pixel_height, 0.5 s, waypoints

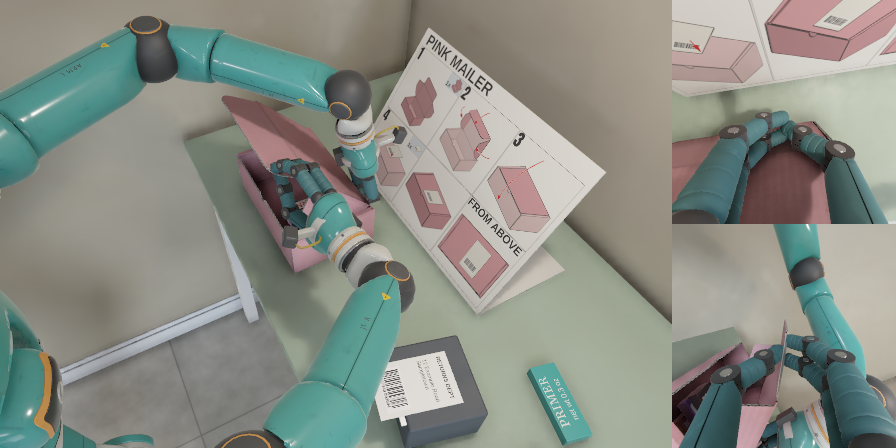R -84 537 537, -60 -7 80, 33 -93 16, 0, tips 0 -7 144, 12 9 146, -12 5 145. L 51 692 641, 17 98 7, 28 2 -96, 0, tips 0 5 144, 12 -3 146, -12 -3 146. Base. Camera 763, -1 77 64, 100 1 0

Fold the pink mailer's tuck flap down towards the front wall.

R277187203520500462500t500529480i500472485m500479488 L368193071500500500501t500486493i500511495m500511495 B500500500
